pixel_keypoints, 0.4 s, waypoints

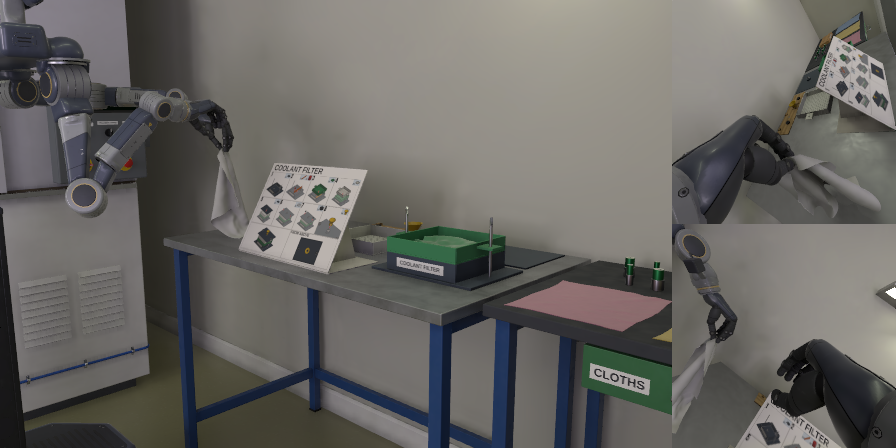R -368 -283 1846, 39 59 71, 37 -80 47, 21, tips 15 29 124, 21 65 126, 4 65 126, -13 65 121, -27 68 109. L -387 -262 2136, 28 95 13, -95 26 20, 0, tips 14 -39 124, 22 -51 126, 9 -54 127, -13 -47 122, -28 -49 109. Base. Camera 1270, -1 -99 -17

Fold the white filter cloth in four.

R355314500373367499381348501t500499500i500501500m500500500r500500500l500499500 L373322496384373497390370499t507457474i497525487m496515491r500500500l500499500 B500500500
